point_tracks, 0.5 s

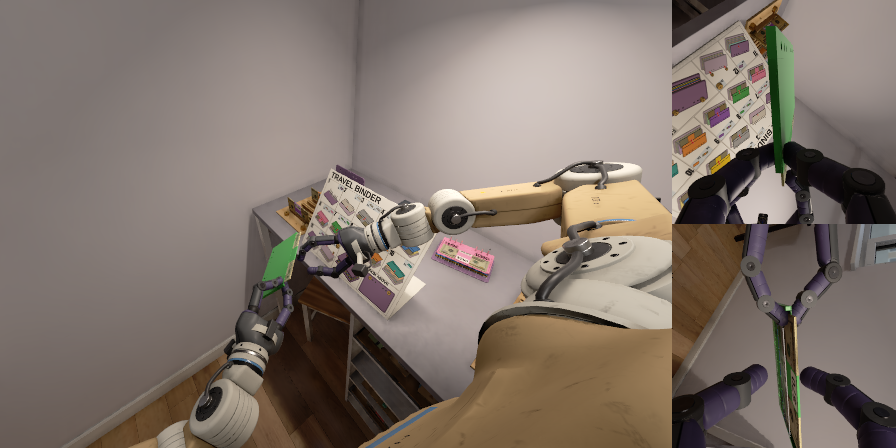R -61 87 556, -88 36 30, -47 -76 -44, 24, tips 0 -21 146, 0 20 146. L -118 128 537, 14 -56 82, -64 -68 -36, 0, tips 0 5 145, 0 -7 146. Base. Head -40 39. Camera 669, 0 -77 -63
0: (356.7, 244.0, 0.519)
1: (312.4, 269.2, 0.565)
2: (302.1, 255.3, 0.546)
3: (0.000, -0.021, 0.146)
4: (0.000, 0.020, 0.146)
10: (257.6, 335.2, 0.439)
11: (276.0, 280.3, 0.533)
12: (282.8, 285.8, 0.540)
13: (0.000, 0.005, 0.145)
14: (0.000, -0.007, 0.146)
base: (0.000, 0.000, 0.000)
head: (-0.701, 0.681)

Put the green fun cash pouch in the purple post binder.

0: (353.9, 241.9, 0.515)
1: (310.6, 268.8, 0.562)
2: (299.7, 255.1, 0.543)
10: (258.2, 335.4, 0.439)
11: (277.1, 280.1, 0.533)
12: (282.6, 286.2, 0.541)
13: (0.000, -0.023, 0.125)
14: (0.000, 0.036, 0.111)
head: (-0.699, 0.681)
